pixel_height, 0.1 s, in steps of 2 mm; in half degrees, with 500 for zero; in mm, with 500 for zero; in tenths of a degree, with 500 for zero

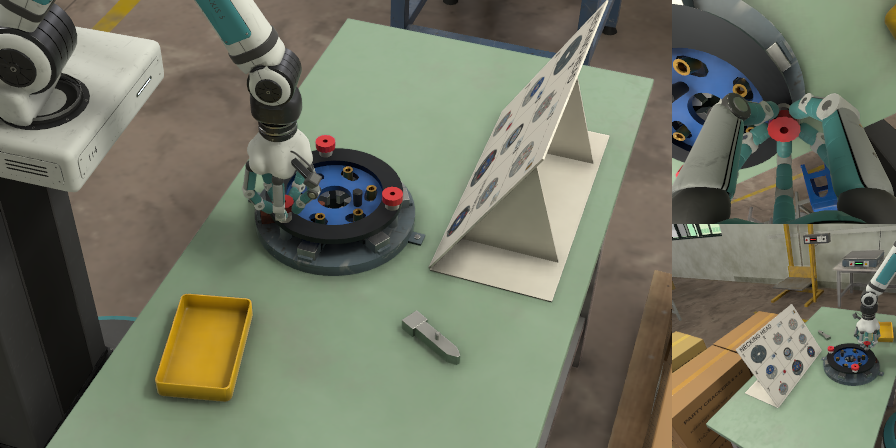R -110 1211 1355, 0 100 1, -93 0 35, 29, tips 0 -23 146, 22 -7 145, 14 18 145, -13 18 146, -21 -7 146. Base. Camera 2108, -1 68 73, 100 2 0

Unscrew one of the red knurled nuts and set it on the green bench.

R281196455500520500485t500505498i493502497m497495497r503495497l507503497 B500500500
